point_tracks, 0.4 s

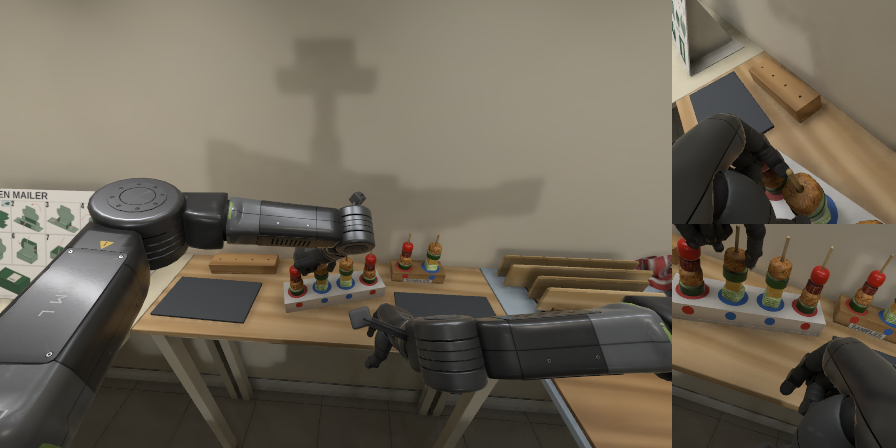R 67 233 486, -34 76 55, 16 -53 83, 30, tips 15 16 124, 15 78 126, 6 44 74, -10 40 66, -22 39 59. L -43 103 631, 11 62 78, 95 16 -26, 24, tips 15 -18 125, 15 -70 126, 6 -44 65, -10 -43 57, -22 -41 52. Base. Camera 549, 0 -84 -54
0: (399.8, 308.5, 0.420)
1: (369.2, 357.4, 0.465)
2: (370.5, 333.3, 0.507)
3: (0.015, 0.016, 0.124)
4: (0.015, 0.078, 0.126)
5: (0.006, 0.044, 0.074)
6: (-0.010, 0.040, 0.066)
7: (-0.022, 0.039, 0.059)
10: (308.7, 236.7, 0.538)
11: (326.0, 266.3, 0.625)
12: (309.6, 262.6, 0.637)
13: (0.015, -0.018, 0.125)
14: (0.015, -0.070, 0.126)
15: (0.006, -0.044, 0.065)
16: (-0.010, -0.043, 0.057)
17: (-0.022, -0.041, 0.052)
base: (0.000, 0.000, 0.000)

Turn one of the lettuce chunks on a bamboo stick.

0: (399.8, 308.5, 0.420)
1: (369.2, 357.5, 0.465)
2: (370.5, 333.3, 0.507)
6: (-0.010, 0.040, 0.065)
10: (298.5, 229.2, 0.463)
11: (322.6, 264.8, 0.549)
12: (298.6, 259.5, 0.564)
13: (0.015, -0.011, 0.124)
14: (0.015, -0.082, 0.126)
15: (0.006, -0.043, 0.073)
16: (-0.010, -0.041, 0.061)
17: (-0.021, -0.038, 0.057)
